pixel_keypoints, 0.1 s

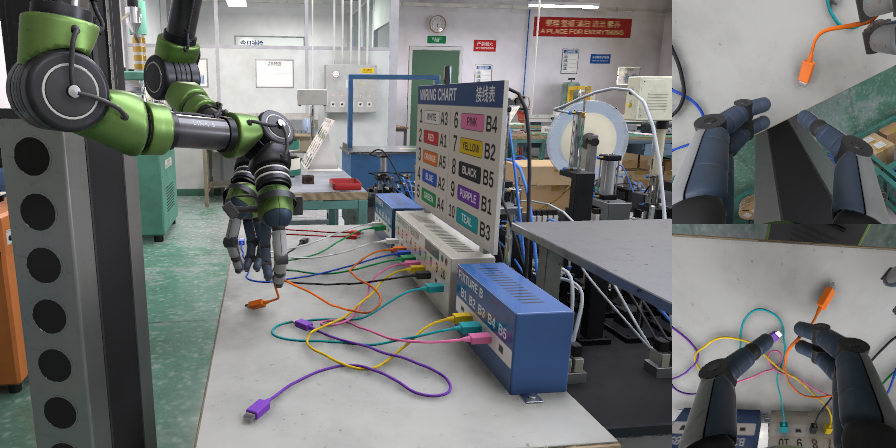R -101 85 967, 0 98 22, -27 -21 94, 23, tips 0 -20 145, 12 19 147, -12 19 146. L -171 75 1081, 3 100 -2, -36 -1 -93, 30, tips 0 24 145, 12 -23 147, -12 -23 147. Base. Camera 383, 0 -98 -22

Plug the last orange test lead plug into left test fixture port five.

R438470500442580497438567502t500500500i500500500m500501500 L418479501409570474427575475i500500500m500500500
